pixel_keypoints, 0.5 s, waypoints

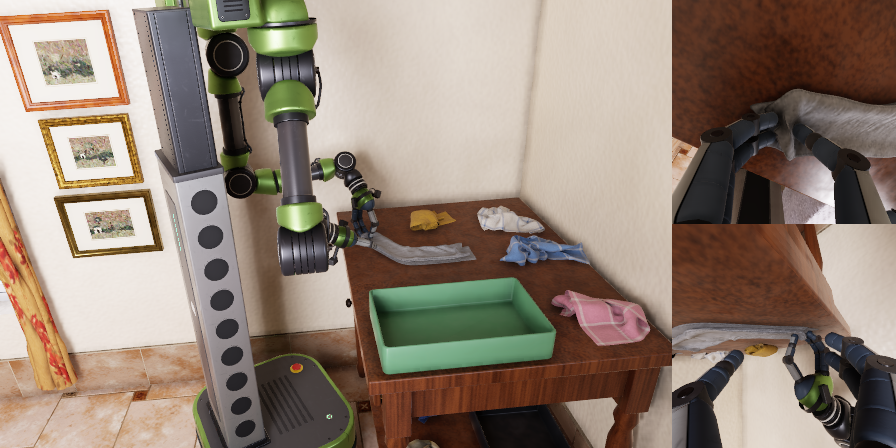R 63 55 1529, 43 17 89, -87 -17 46, 89, tips 0 -54 146, 12 52 147, -12 53 147. L 103 29 1681, 14 93 33, 62 18 -77, 17, tips 0 18 146, 12 -15 146, -12 -16 146. Base. Camera 1542, -5 -90 -43

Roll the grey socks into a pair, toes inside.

R503517500537531499503521501t500500500i500500500m500500500 L526462499531513505528511497t500483494i500512497m500512496 B500500500
